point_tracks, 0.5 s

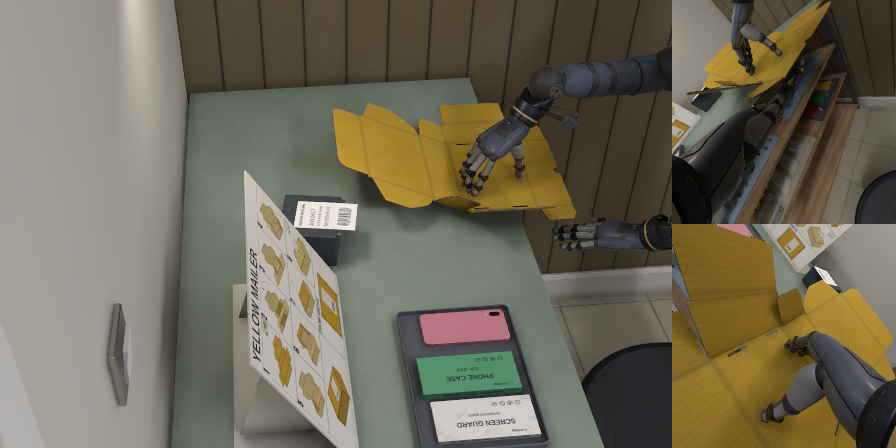R 331 -88 1933, -2 76 65, -87 31 -39, 96, tips 15 -11 123, 21 106 124, 4 107 125, -13 107 122, -28 104 102. L 524 74 1841, -13 68 72, 80 50 -33, 27, tips 55 -104 74, 27 -139 102, 4 -153 102, -18 -145 97, -39 -122 87. Base. Camera 2017, -1 -76 -65
0: (503.4, 132.2, 1.856)
1: (517.7, 172.1, 1.956)
2: (472.7, 188.6, 1.911)
3: (0.015, -0.011, 0.123)
4: (0.021, 0.106, 0.124)
5: (0.004, 0.107, 0.125)
6: (-0.013, 0.107, 0.122)
7: (-0.028, 0.104, 0.102)
10: (623.8, 218.8, 1.755)
11: (612.9, 266.8, 1.834)
12: (591.4, 254.5, 1.849)
13: (0.055, -0.104, 0.074)
14: (0.027, -0.139, 0.102)
15: (0.004, -0.153, 0.102)
16: (-0.018, -0.145, 0.097)
17: (-0.039, -0.122, 0.087)
base: (0.000, 0.000, 0.000)

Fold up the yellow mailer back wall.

0: (503.0, 136.2, 1.862)
1: (517.0, 175.7, 1.960)
2: (475.3, 192.0, 1.919)
3: (0.014, -0.008, 0.124)
5: (0.006, 0.098, 0.126)
10: (622.1, 182.3, 1.742)
11: (611.3, 232.3, 1.821)
12: (589.5, 219.9, 1.837)
14: (0.027, -0.144, 0.096)
15: (0.004, -0.153, 0.101)
17: (-0.040, -0.123, 0.084)
